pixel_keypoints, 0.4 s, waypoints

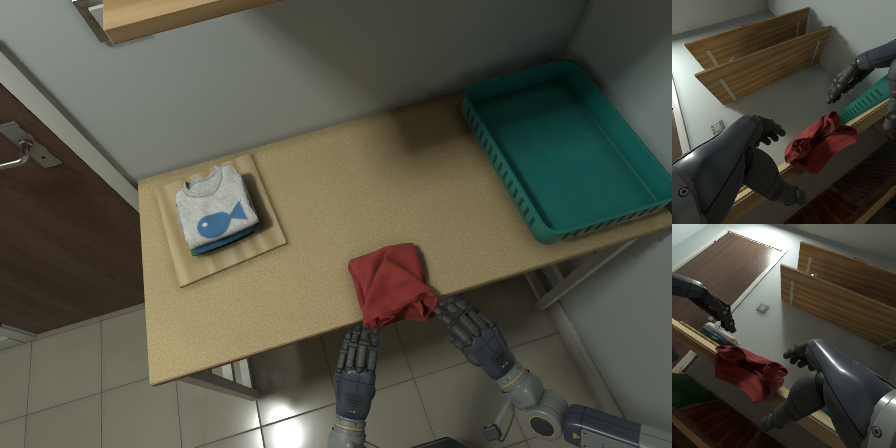R 228 208 847, -55 -37 75, -36 -70 -61, 94, tips 15 -8 124, 21 102 126, 4 100 125, -13 100 122, -27 97 106. L 72 256 846, 22 -59 78, 0 80 60, 86, tips 15 4 124, 22 -97 126, 4 -97 125, -13 -97 121, -28 -97 106. Base. Camera 1687, -9 -46 -88

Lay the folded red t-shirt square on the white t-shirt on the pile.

R643678527603651525591603522t500497499i500501500m500505500r500505500l499506497 L524736533532679529535633518t500504500i499496500m500496500r500496500l500496498 B500500500
